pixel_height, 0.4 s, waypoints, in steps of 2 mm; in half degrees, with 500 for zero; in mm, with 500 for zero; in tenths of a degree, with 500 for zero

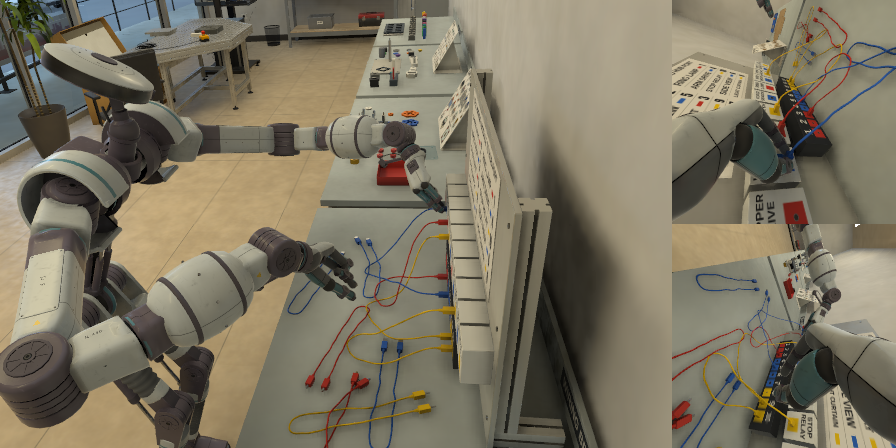R -17 748 989, 64 76 -5, 15 -6 99, 8, tips 21 38 153, 23 79 155, 8 54 93. L 265 791 1435, 62 78 -13, 11 7 99, 0, tips 22 -43 153, 26 -72 155, 8 -56 78. Base. Camera 1830, -3 50 86, 100 6 0

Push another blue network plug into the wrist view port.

R349287541500500500501t500500500i500500500m500500500 L438205518500500500499t502478493i503522492 B500500500
